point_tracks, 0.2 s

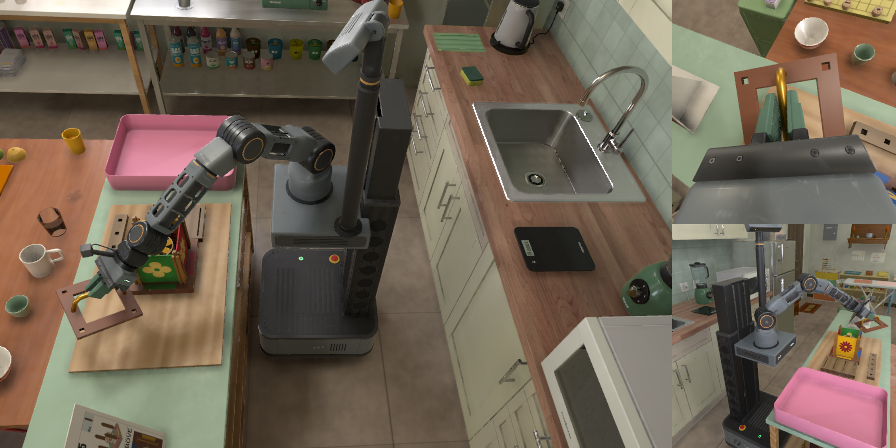R -601 166 1244, -72 69 8, -59 -67 46, 11. Base. Camera 1336, 7 -62 -78
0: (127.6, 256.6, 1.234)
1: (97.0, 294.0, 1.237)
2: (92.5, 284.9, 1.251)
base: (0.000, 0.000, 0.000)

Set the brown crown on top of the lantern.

0: (124.5, 245.2, 1.221)
1: (93.4, 284.2, 1.216)
2: (89.3, 278.8, 1.223)
